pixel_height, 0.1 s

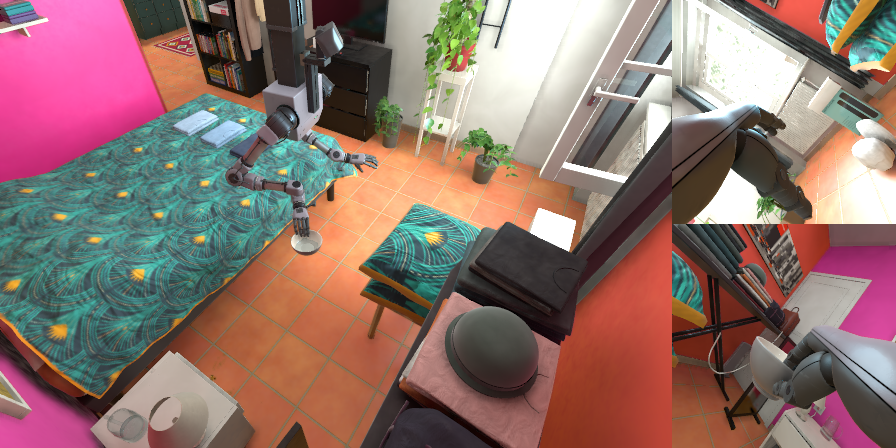R -157 1228 1098, 12 70 -70, 15 -71 -69, 0, tips 15 36 124, 21 51 125, 5 50 123, -11 55 121, -33 71 109. L 193 1298 1709, 70 71 11, -69 62 38, 96, tips 15 12 123, 26 -105 124, 5 -106 125, -16 -106 122, -40 -102 103. Base. Camera 1531, -1 73 69, 100 1 0

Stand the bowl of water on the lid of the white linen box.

R305233304499500500500t507544474i498474486m500491495r500494498l500498500 L368168233500500500500 B503519509
